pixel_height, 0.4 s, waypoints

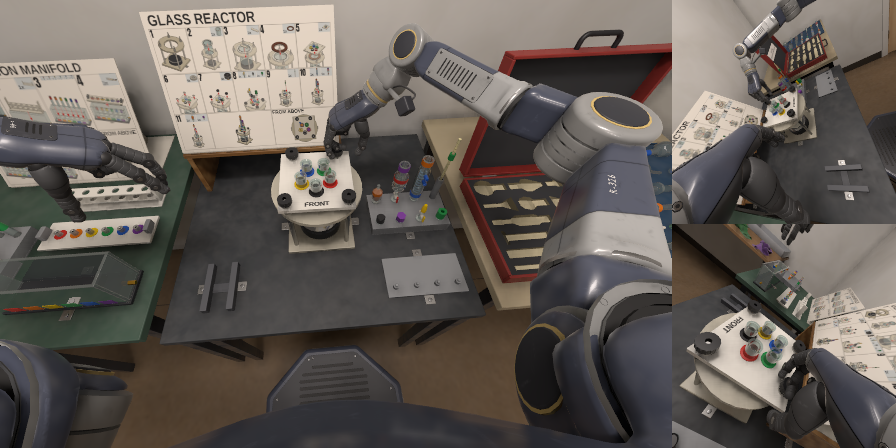R 20 428 481, -2 100 0, -100 -2 -8, 33, tips 16 16 124, 24 78 125, 6 49 113, -10 40 66, -21 40 59. L -324 307 243, 0 100 1, -86 0 -51, 96, tips 15 11 123, 24 -105 124, 6 -105 125, -10 -40 66, -22 -39 59. Base. Camera 604, 0 84 54, 100 0 0

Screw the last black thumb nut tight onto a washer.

R336149170500475498468t502533491i498483497m500506508r500500497l500500498 L120196294500500499500t500500500i500500501m501499500r500500499l500500500 B501500501
